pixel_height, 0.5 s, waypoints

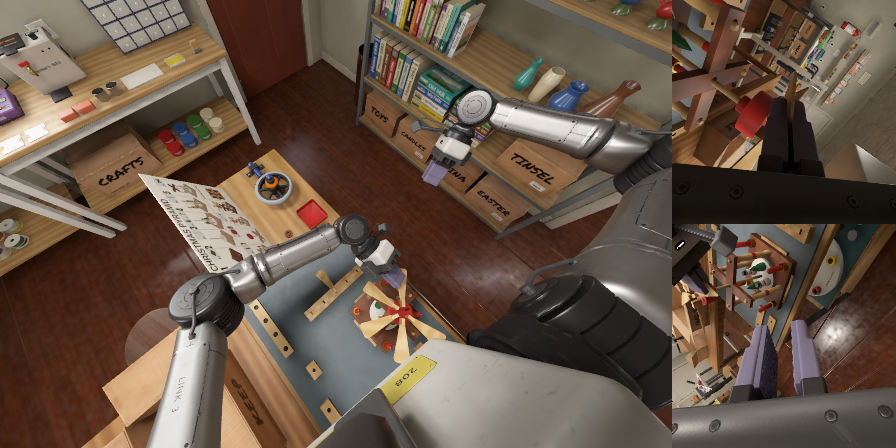R 253 503 336, -36 76 -54, 18 63 76, 16. L 152 569 84, 69 40 -60, 48 -88 -4, 1. Base. Head -35 68. Camera 834, 0 93 38, 100 0 0

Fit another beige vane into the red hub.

R431177330 L383283265500446500499 B500500500
